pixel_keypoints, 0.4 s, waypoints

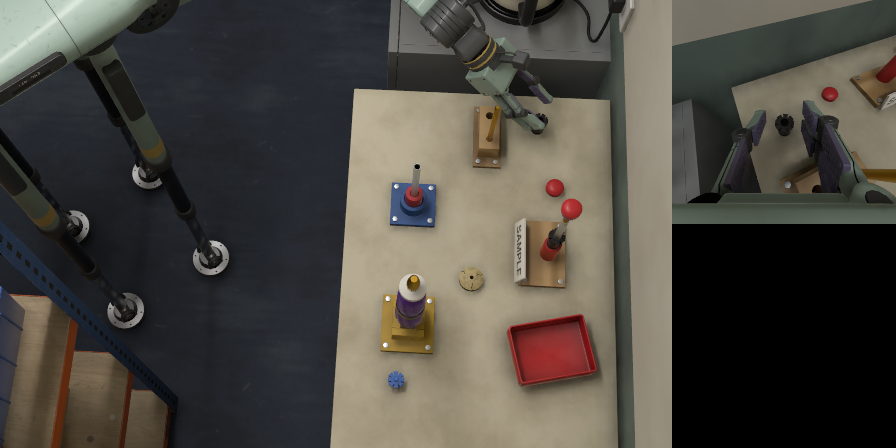R 356 -205 1842, 69 54 47, -47 84 -28, 46. Base. Camera 1753, -3 -33 -94

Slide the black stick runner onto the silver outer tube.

R659284517706324516693364517 B500500500
